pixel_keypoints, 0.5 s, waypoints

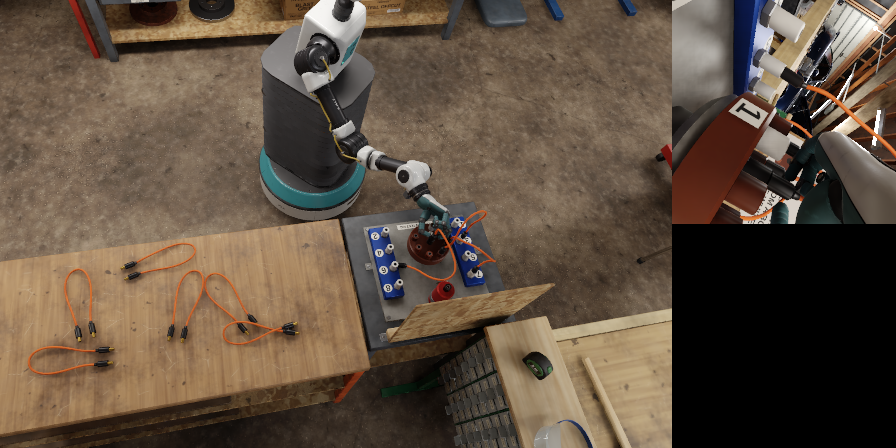R 308 48 1575, -17 94 -30, 98 18 2, 13, tips 17 28 107, 17 67 107, 6 45 80, -10 40 66, -22 39 59. Base. Camera 2387, 10 -45 -89

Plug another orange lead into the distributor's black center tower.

R600469500592521500599523500t501505500i501496501m500498495r500500500l500500500 B500500500
